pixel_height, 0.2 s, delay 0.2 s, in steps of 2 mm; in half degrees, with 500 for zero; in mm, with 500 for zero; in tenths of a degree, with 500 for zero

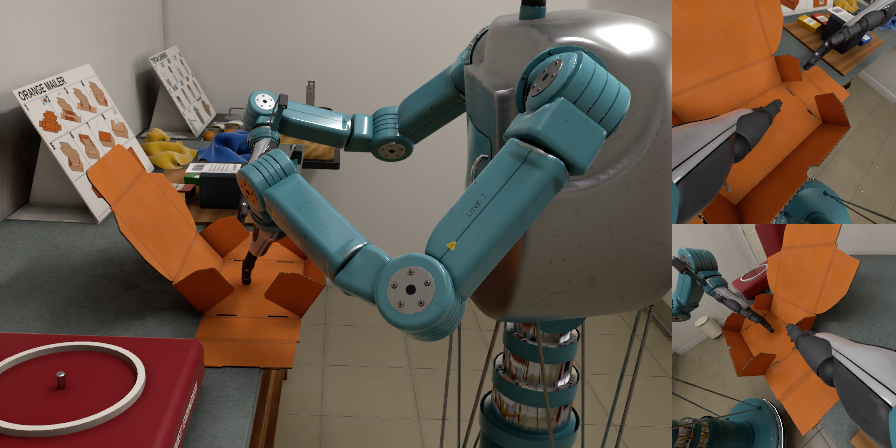R -74 423 1331, 71 53 -46, -68 37 -63, 30, tips 55 104 74, 27 143 97, 4 154 102. L -39 455 1105, 64 64 43, 77 -53 -35, 30, tips 56 -104 74, 27 -145 96, 4 -153 101. Base. Camera 1317, 1 33 94, 100 -4 0

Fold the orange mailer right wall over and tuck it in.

R326196441498489534499t500500500i500500500m500500500 L302266425495498490499t500500500i500500500m476503499 B500500500
